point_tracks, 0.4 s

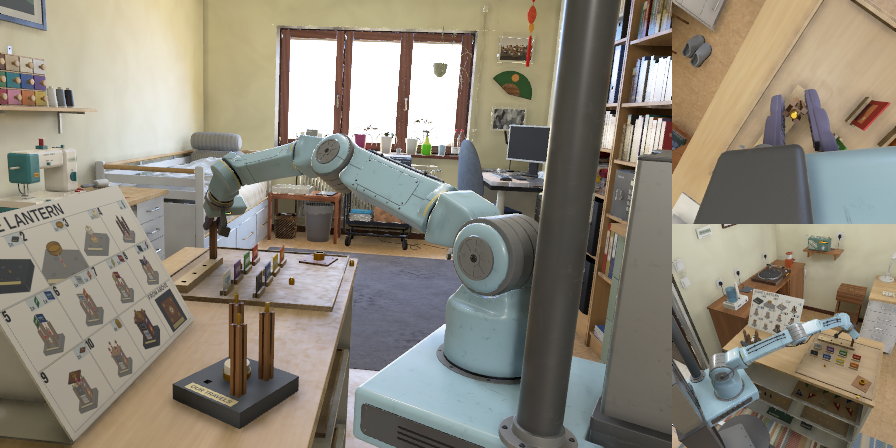R -334 3 1437, -43 65 63, 78 -9 62, 21. Base. Camera 413, 4 -98 -19
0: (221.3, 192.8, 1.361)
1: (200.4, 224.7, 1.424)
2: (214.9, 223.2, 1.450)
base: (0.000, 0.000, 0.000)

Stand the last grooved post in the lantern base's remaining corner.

0: (221.3, 187.9, 1.358)
1: (204.2, 219.7, 1.428)
2: (211.3, 219.0, 1.440)
